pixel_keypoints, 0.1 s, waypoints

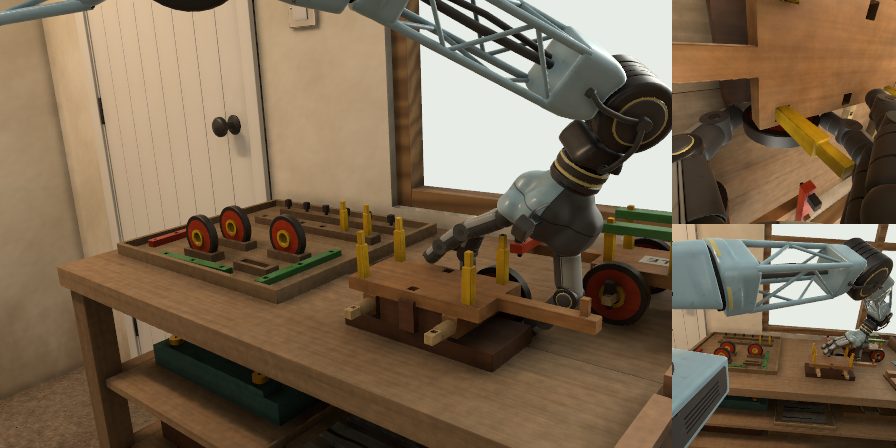R 216 86 812, -31 77 56, -66 -60 45, 86, tips 0 -58 177, 30 95 176, 0 51 178, -30 97 176. Camera 1181, -6 -96 -26

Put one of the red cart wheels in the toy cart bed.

R710491500695635501635561499t500503499i500500500m500501500r500500500
